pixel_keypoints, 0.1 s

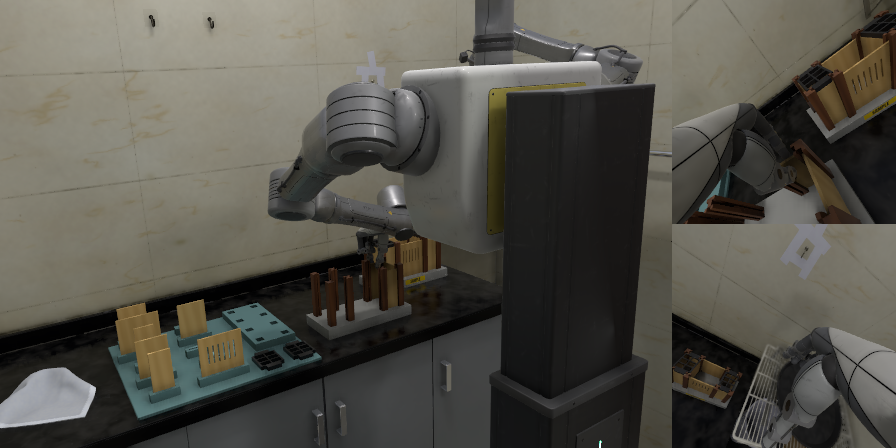R 376 -327 1638, 5 97 25, -39 -21 90, 104, tips 9 -10 133, 25 112 135, 7 113 135, -11 113 131. L 111 111 1575, 3 95 30, 53 25 -82, 5, tips 16 -35 134, 17 -65 135, 7 -48 71, -11 -45 65. Base. Camera 647, -5 -97 -25

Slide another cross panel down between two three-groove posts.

R624274500 L536485496t500500500i500499500m500501507r500501506 B500500500
